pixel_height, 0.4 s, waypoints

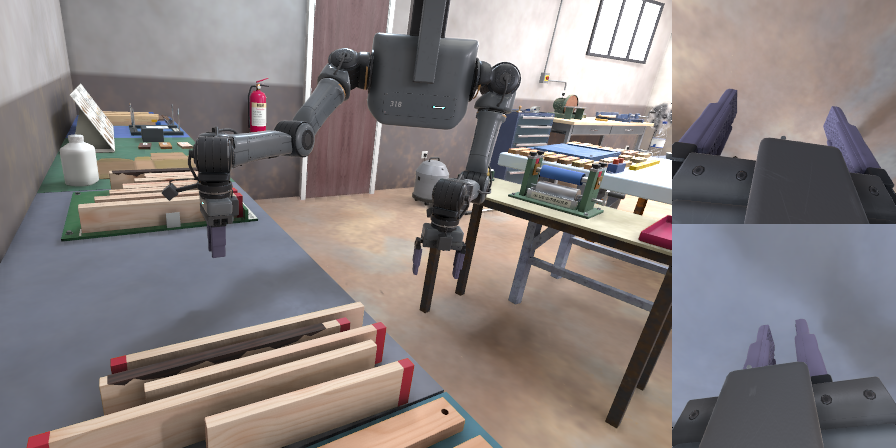R -236 380 800, 0 100 -1, 46 0 -89, 25. L 295 464 930, 0 100 0, -100 0 7, 94. Base. Camera 489, 3 35 93, 100 -7 0

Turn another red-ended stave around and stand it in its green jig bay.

R216248109500500500500 L435270026500500500500 B549530500
